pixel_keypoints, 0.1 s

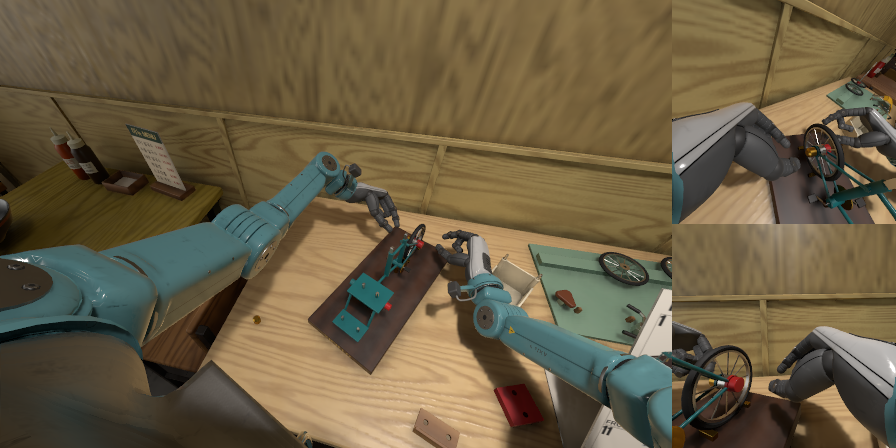R 263 45 678, -42 -18 89, 57 -82 10, 6, tips 15 32 124, 15 62 126, 6 43 74. L 141 2 701, 51 86 -5, -63 34 -70, 9, tips 15 -29 124, 15 -65 126, 6 -42 72. Base. Head 34 46. Camera 580, 0 -70 -71

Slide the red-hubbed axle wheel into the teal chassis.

R652545504603534503611517504t500500500i500500500m500500499 L528437503549501499555494507t500499500i500500500m501499501 B500500500
